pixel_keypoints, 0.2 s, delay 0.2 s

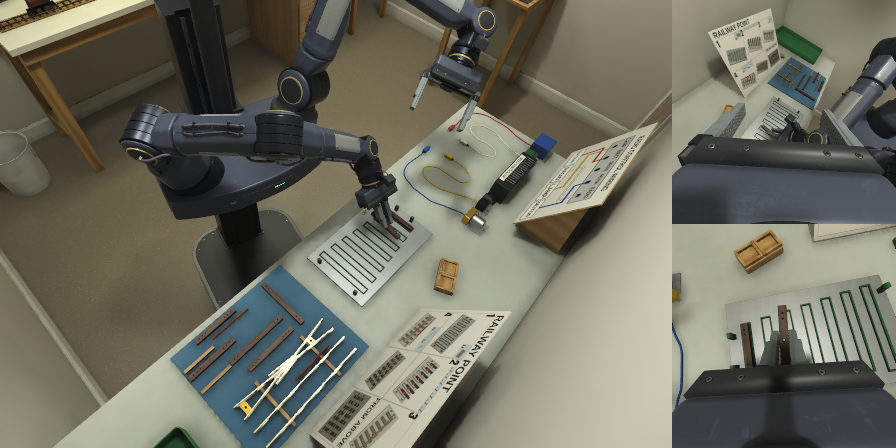R 145 -7 1148, 34 85 41, -76 50 -41, 13. L 234 -250 916, -40 92 -1, -91 -40 -6, 110. Base. Camera 1015, 7 -55 -83

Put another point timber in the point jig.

R540445529556492529552499533 L621266500 B500500500
